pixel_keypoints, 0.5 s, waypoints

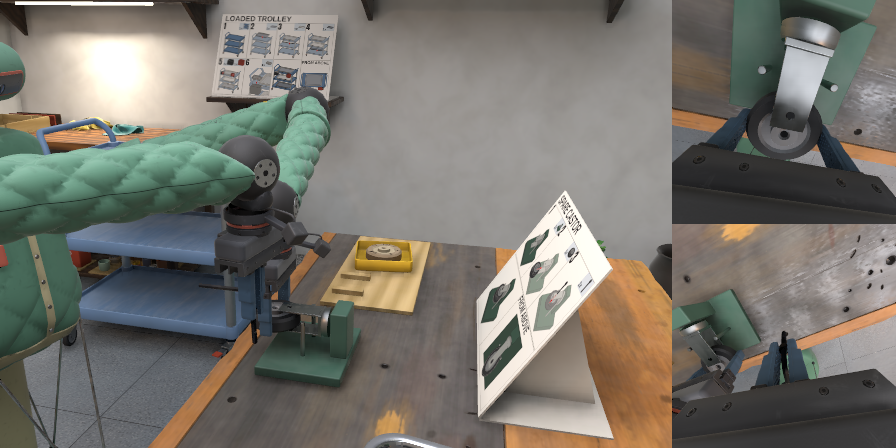R -122 122 850, -1 95 31, -40 28 -87, 12. L -109 167 1051, -1 95 30, -23 29 -93, 88. Camera 557, 1 -95 -31

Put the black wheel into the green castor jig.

R413507500420619494413627506 L448545495441657500457621491
